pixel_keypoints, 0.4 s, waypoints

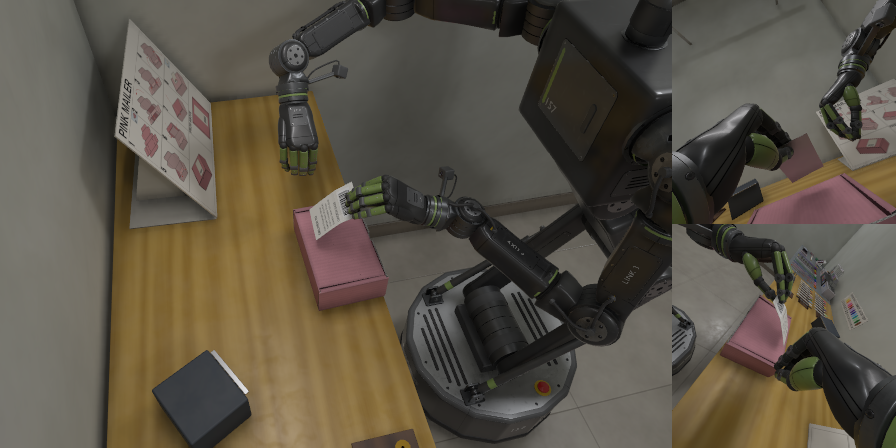R -61 -118 1106, -1 72 70, 20 69 -70, 0, tips 15 41 124, 21 51 126, 4 49 125, -12 51 122, -28 53 109. L 32 -49 1014, -93 15 35, 37 50 78, 0, tips 14 -39 124, 20 -49 125, 4 -48 125, -12 -45 120, -27 -49 109. Base. Camera 1680, 4 -64 -77

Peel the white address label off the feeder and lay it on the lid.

R469344499470411500471420500t501504499i499496499m500499500r500500500l500501500 L574448511516470507512461507t500486495i500509496m501507496r500500500l500499500 B500499500
